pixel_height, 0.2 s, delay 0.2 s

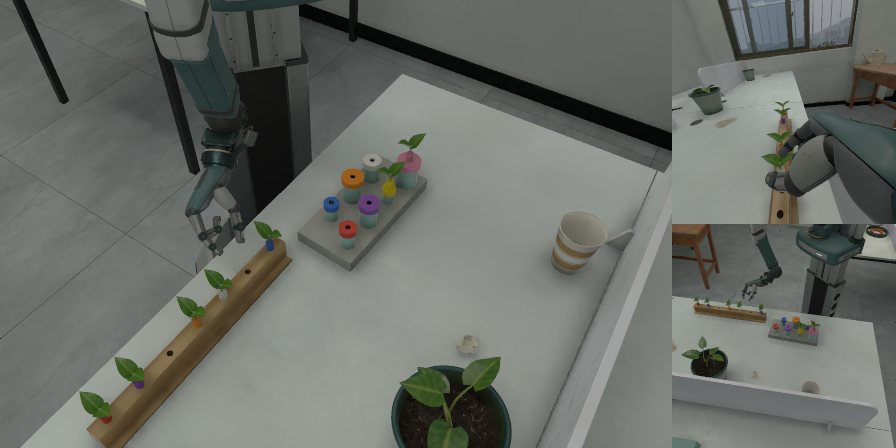R -193 782 621, 45 68 -58, -79 0 -61, 15, tips 15 26 124, 15 68 126, 6 44 74. Base. Camera 938, 0 76 65, 100 0 0

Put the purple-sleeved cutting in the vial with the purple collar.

R175274147494520496500t500500500i500500500m500500500 B500500500
